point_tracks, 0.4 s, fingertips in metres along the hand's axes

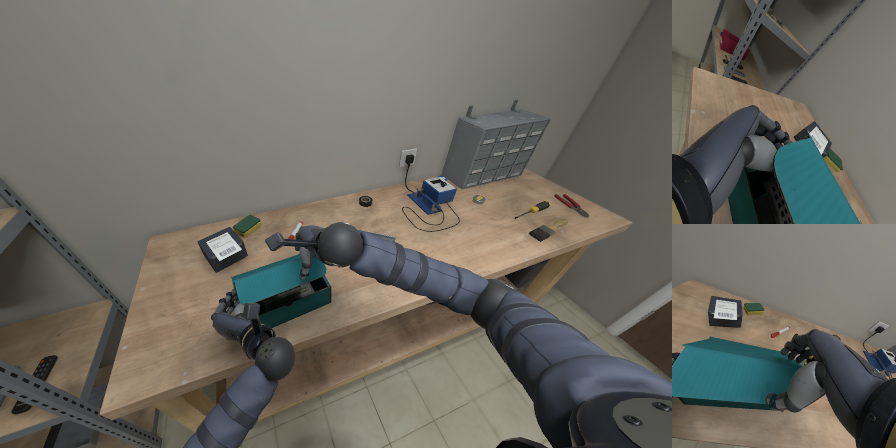R -83 87 607, -30 67 68, -17 -73 66, 66, tips 15 6 124, 21 87 125, 4 87 125, -12 88 121, -28 90 109. L -248 176 627, -16 -42 89, 98 -20 8, 0, tips 15 -38 125, 21 -52 125, 3 -52 125, -12 -51 122, -27 -50 109. Base. Camera 679, 0 -76 -64
0: (312.6, 226.0, 0.526)
1: (302.0, 274.4, 0.579)
2: (299.3, 244.9, 0.635)
3 thumb: (0.015, 0.006, 0.124)
4 index: (0.021, 0.087, 0.125)
5 middle: (0.004, 0.087, 0.125)
6 ring: (-0.012, 0.088, 0.121)
7 little: (-0.028, 0.090, 0.109)
10: (224.4, 332.4, 0.520)
11: (239.5, 292.6, 0.628)
12: (231.5, 294.4, 0.627)
13 thumb: (0.015, -0.038, 0.125)
14 index: (0.021, -0.052, 0.125)
15 middle: (0.003, -0.052, 0.125)
16 ring: (-0.012, -0.051, 0.122)
17 little: (-0.027, -0.050, 0.109)
base: (0.000, 0.000, 0.000)

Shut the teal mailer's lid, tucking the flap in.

0: (280.0, 222.6, 0.533)
1: (287.3, 273.2, 0.583)
2: (278.9, 247.5, 0.641)
6 ring: (-0.012, 0.087, 0.121)
10: (224.2, 332.4, 0.521)
11: (239.6, 292.8, 0.630)
12: (231.5, 294.6, 0.628)
13 thumb: (0.017, -0.061, 0.115)
14 index: (0.020, -0.048, 0.124)
15 middle: (0.004, -0.043, 0.120)
16 ring: (-0.011, -0.044, 0.119)
